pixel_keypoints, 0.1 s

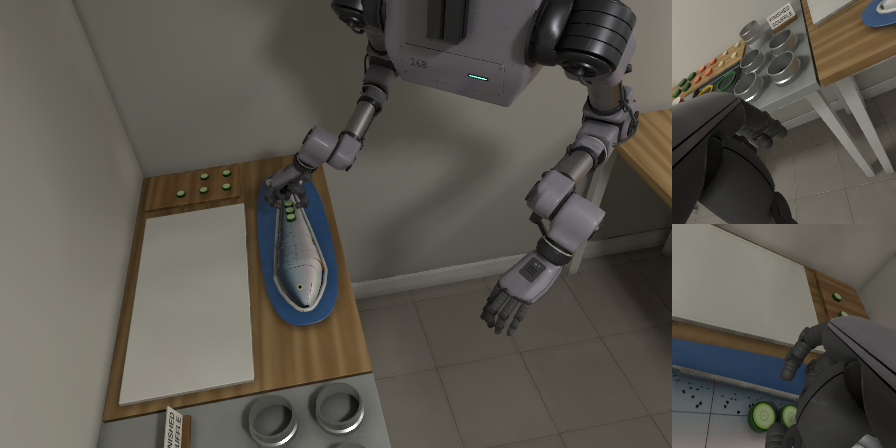R -127 -44 1449, 10 79 60, -95 -10 29, 24, tips 15 19 108, 23 73 110, 5 43 74, -11 40 66, -27 37 59. L 352 165 1075, 8 73 68, 88 -37 30, 96, tips 15 12 123, 26 -105 124, 5 -106 125, -16 -106 122, -40 -102 103. Base. Camera 1027, -8 -73 -68

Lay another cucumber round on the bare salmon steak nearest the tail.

R438407502454465501437462503t500499500i500500500m500500500r500500500l500500500 L682560500 B500500500
